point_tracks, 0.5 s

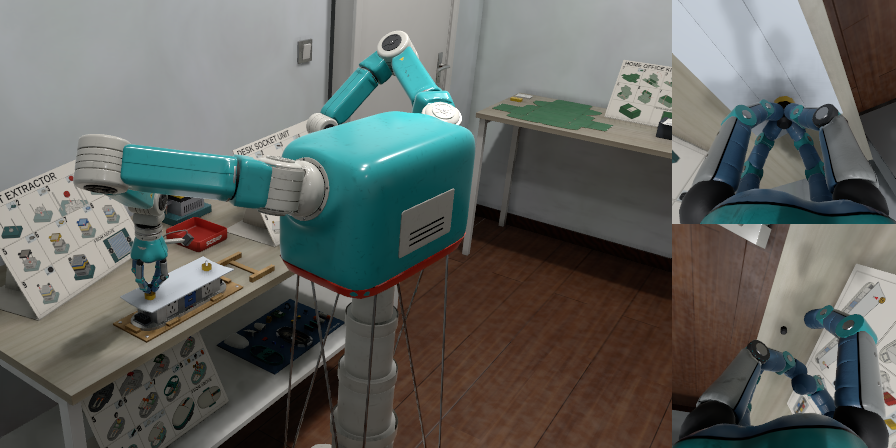R -46 -67 1993, -4 91 42, -48 -38 79, 0, tips 0 18 98, 33 0 123, 0 19 87, -33 0 123. L -426 142 1614, -7 92 40, 93 20 -30, 8, tips 0 10 123, 10 0 123, 0 -12 123, -12 0 123. Base. Camera 912, 4 -91 -41
0: (320.3, 159.4, 1.943)
1: (320.5, 200.7, 1.985)
2: (317.3, 198.2, 2.001)
3: (0.000, 0.018, 0.098)
4: (0.033, 0.000, 0.123)
5: (0.000, 0.019, 0.087)
6: (-0.033, 0.000, 0.123)
10: (147.8, 237.2, 1.566)
11: (154.8, 286.1, 1.609)
12: (144.3, 283.2, 1.618)
13: (0.000, 0.010, 0.123)
14: (0.010, 0.000, 0.123)
15: (0.000, -0.012, 0.123)
16: (-0.012, 0.000, 0.123)
base: (0.000, 0.000, 0.000)

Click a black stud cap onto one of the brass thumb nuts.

0: (320.2, 159.4, 1.943)
1: (320.5, 200.7, 1.985)
2: (317.2, 198.2, 2.001)
3: (0.000, 0.022, 0.090)
4: (0.034, 0.000, 0.123)
5: (0.000, 0.020, 0.091)
6: (-0.034, 0.000, 0.123)
10: (147.4, 241.2, 1.571)
11: (153.5, 289.4, 1.616)
12: (146.1, 287.5, 1.622)
13: (-0.001, 0.002, 0.118)
14: (0.002, 0.000, 0.119)
15: (-0.003, 0.001, 0.115)
16: (0.002, 0.000, 0.115)
